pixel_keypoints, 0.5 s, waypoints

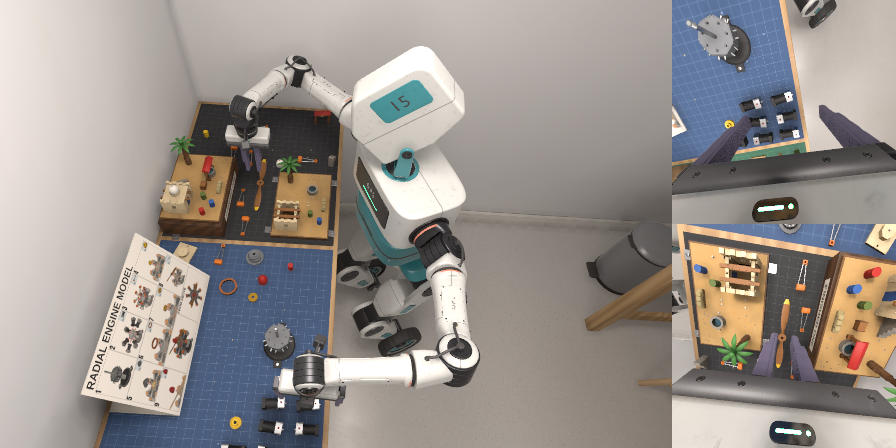R -274 -192 1452, -4 52 85, -100 -7 -1, 24. L -65 429 1079, -5 52 85, 99 12 -2, 128. Base. Camera 1314, 4 -52 -85

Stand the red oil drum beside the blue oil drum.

R413376500423413500413412500 L469622563
